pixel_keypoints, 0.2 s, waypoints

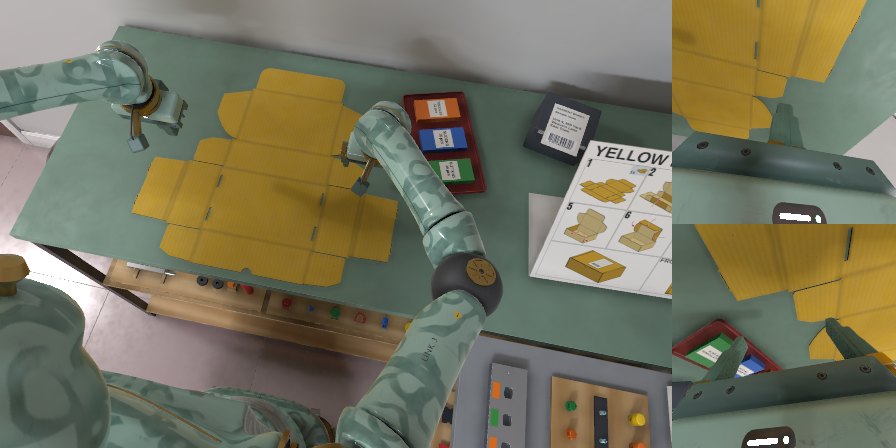R 81 -118 962, 3 16 99, -98 -20 6, 110. L -319 -185 908, 5 21 98, -98 -18 9, 0. Base. Camera 903, 0 -40 -92

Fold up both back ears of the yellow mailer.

R542384500 L313321586333355576343357576 B500500499
